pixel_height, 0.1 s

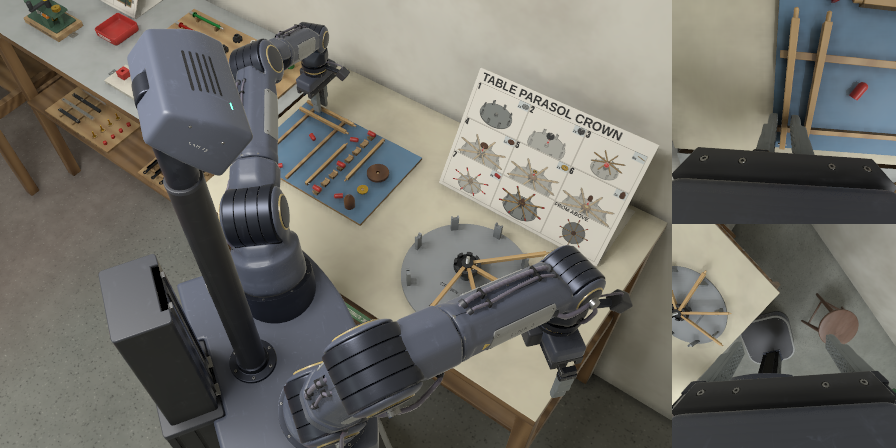R 243 1032 502, 0 100 0, 20 0 -98, 110. L -148 1328 1408, 0 100 0, -62 0 -78, 17. Base. Camera 1364, -6 80 60, 100 8 0

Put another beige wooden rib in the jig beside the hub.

R542355332500500500500 L319105030 B500500500
